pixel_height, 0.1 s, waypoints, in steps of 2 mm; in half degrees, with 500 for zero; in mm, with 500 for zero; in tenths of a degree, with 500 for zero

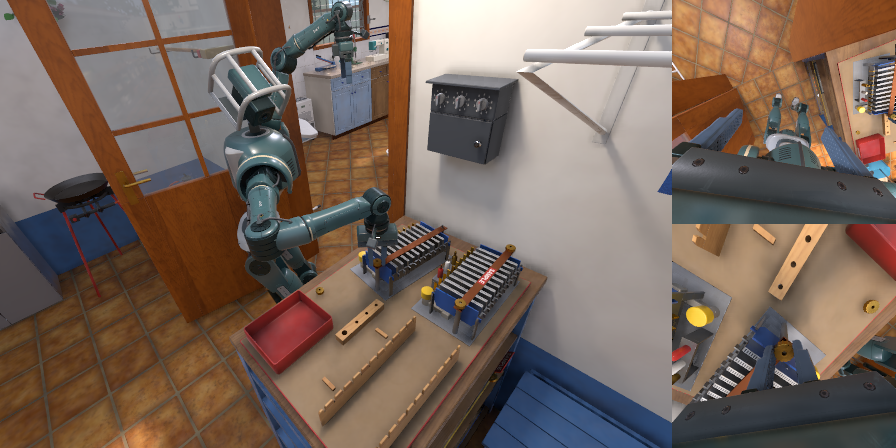R 67 644 718, 0 100 0, -100 0 1, 25. L 19 235 1316, 0 100 0, 14 0 -99, 110. Base. Camera 1683, -5 57 82, 100 9 0

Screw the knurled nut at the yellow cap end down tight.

R377260519501578501475 L345076724 B500500500
